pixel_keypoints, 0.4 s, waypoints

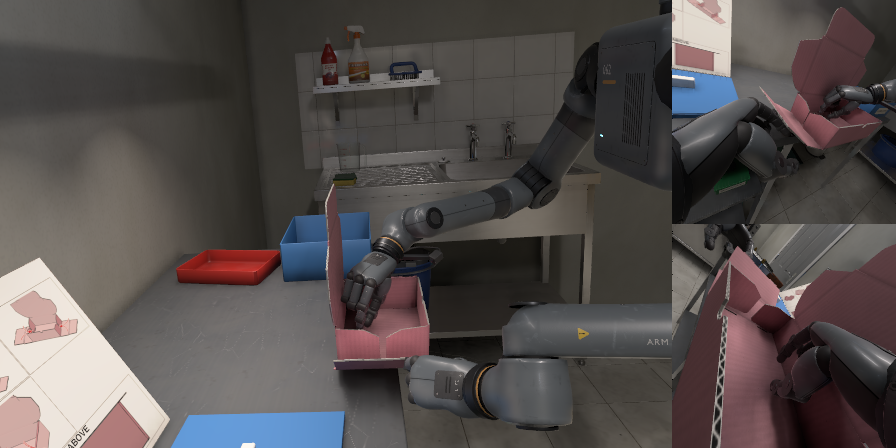R 51 185 1043, -26 96 3, -52 -11 -85, 15, tips 17 24 124, 25 69 125, 6 44 75, -13 40 66. L 148 225 794, 17 33 93, 98 6 -20, 22, tips 17 -20 123, 26 -73 125, 6 -44 75, -13 -41 66. Base. Camera 469, -7 -97 -25

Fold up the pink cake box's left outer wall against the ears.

R543563507535651517520653497t502475500i500500500m500500500r500500500 L588640539605685520580674525t500500500i500500500m500500500r500500500 B500500500
